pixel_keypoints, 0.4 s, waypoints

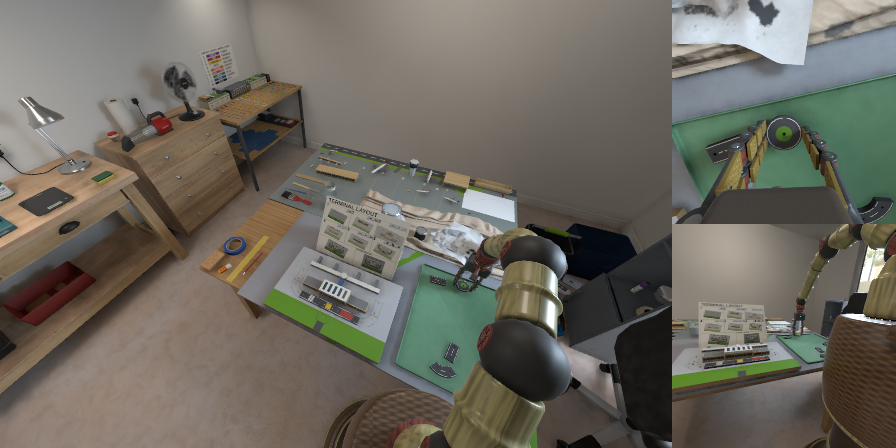R 591 276 1097, 1 68 74, 81 43 -40, 56. Base. Camera 1048, 0 -68 -74

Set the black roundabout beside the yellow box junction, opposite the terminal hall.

R633558440615575442630586447 B500500500
